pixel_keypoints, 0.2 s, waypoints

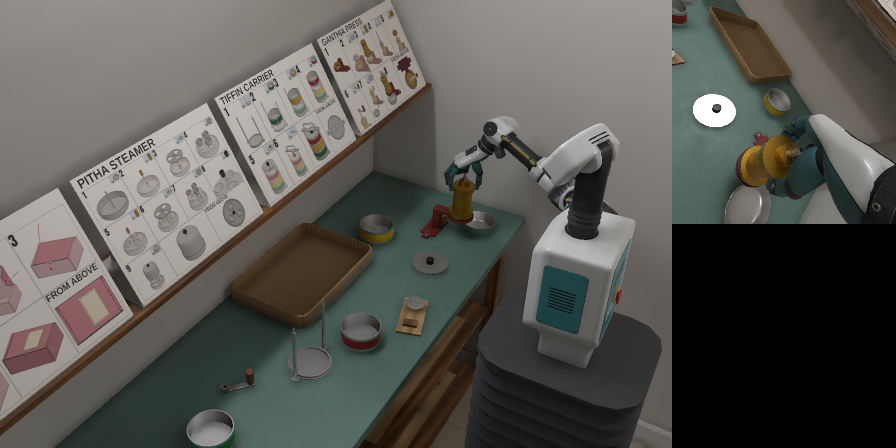R 404 -121 2398, 2 81 58, -100 -3 8, 62, tips 15 10 125, 24 87 125, 6 86 125, -10 40 62, -21 40 56. Base. Camera 1457, 0 -82 -57

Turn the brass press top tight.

R629392500636445496616439503t503520497i499487499m500487498r500500497l500500499 B500500500
